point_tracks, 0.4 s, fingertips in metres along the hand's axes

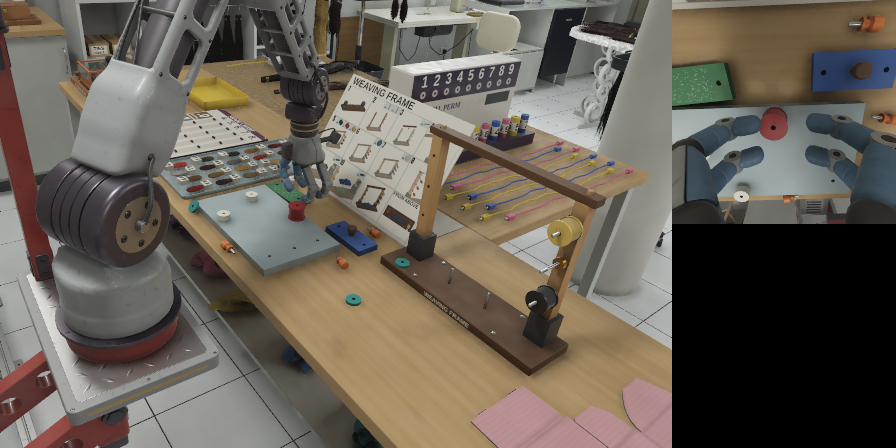R -72 -65 1214, -4 85 53, 59 45 -67, 42, tips 18 -29 131, 18 29 131, -18 29 130, -18 -29 131. Base. Camera 648, 8 -86 -51
0: (303.4, 144.3, 1.150)
1: (295.5, 188.2, 1.235)
2: (310.6, 199.7, 1.194)
3 thumb: (0.018, -0.029, 0.131)
4 index: (0.018, 0.029, 0.131)
5 middle: (-0.018, 0.029, 0.130)
6 ring: (-0.018, -0.029, 0.131)
base: (0.000, 0.000, 0.000)

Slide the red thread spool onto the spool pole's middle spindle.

0: (299.6, 143.3, 1.162)
1: (289.8, 187.3, 1.244)
2: (304.6, 198.8, 1.202)
3 thumb: (0.018, -0.030, 0.130)
5 middle: (-0.018, 0.030, 0.130)
